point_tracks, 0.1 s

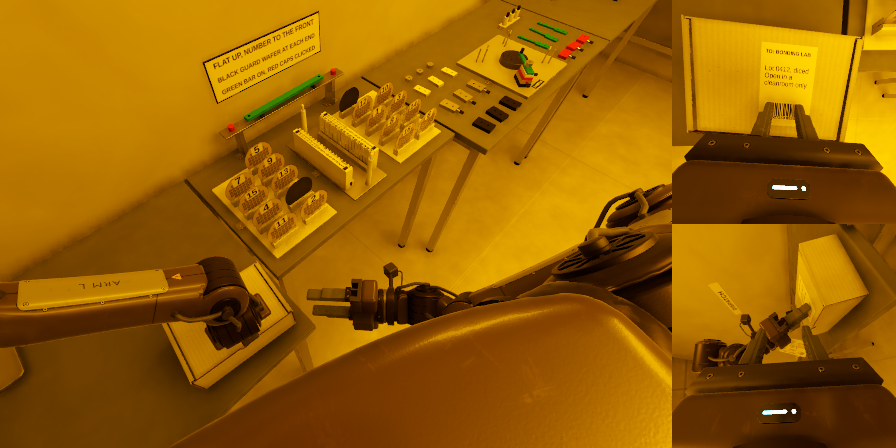R -39 155 648, -98 0 18, 13 67 73, 50. L -200 208 702, -21 29 93, 79 -52 34, 31. Base. Camera 797, 0 -55 -83
0: (376.8, 304.6, 0.626)
1: (312.0, 292.5, 0.622)
2: (318.3, 310.4, 0.673)
10: (237.5, 319.9, 0.590)
11: (251.5, 313.3, 0.711)
12: (230.3, 328.2, 0.693)
base: (0.000, 0.000, 0.000)

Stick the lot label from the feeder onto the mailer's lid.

0: (376.5, 304.4, 0.626)
1: (311.7, 292.3, 0.622)
2: (318.0, 310.3, 0.673)
10: (237.5, 320.8, 0.594)
11: (251.6, 314.5, 0.715)
12: (230.6, 329.2, 0.698)
